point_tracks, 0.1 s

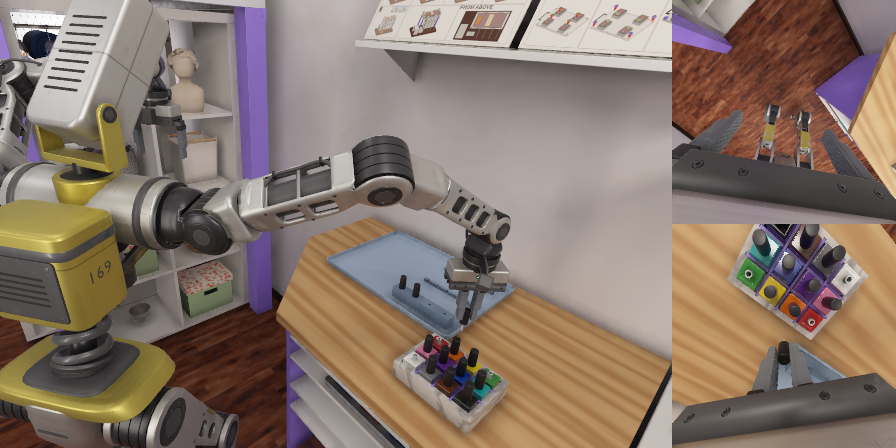R 275 188 826, -6 90 44, -100 -5 -3, 16. L -453 -189 1019, -5 90 43, 98 13 -16, 110. Base. Camera 628, 5 -90 -43
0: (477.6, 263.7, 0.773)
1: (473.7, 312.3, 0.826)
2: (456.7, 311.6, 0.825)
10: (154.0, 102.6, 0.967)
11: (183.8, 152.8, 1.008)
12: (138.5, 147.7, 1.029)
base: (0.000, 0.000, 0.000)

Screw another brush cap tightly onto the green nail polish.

0: (486.6, 270.0, 0.747)
1: (478.7, 317.6, 0.806)
2: (467.9, 321.6, 0.792)
10: (154.0, 102.7, 0.967)
11: (183.8, 152.8, 1.008)
12: (138.5, 147.7, 1.029)
